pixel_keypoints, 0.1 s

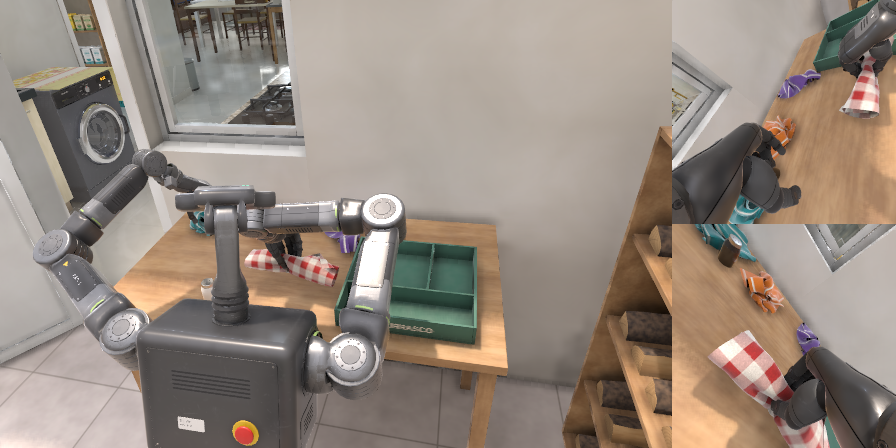R -137 99 1269, 27 83 49, 15 -53 83, 5, tips 15 29 124, 19 49 125, 4 49 125, -13 54 121, -27 49 109. L -378 -24 1348, 6 84 53, -83 34 -44, 32, tips 15 -14 124, 15 -79 125, 6 -44 74, -9 -40 66, -21 -39 59. Base. Camera 1605, -6 -84 -53

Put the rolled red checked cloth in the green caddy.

R435495497448553500449547494t501519494i500488495m501495497r500500500l500500500 L361431500359492498379481501t500500500i500500500m500500500r500500499l500500500 B500500500
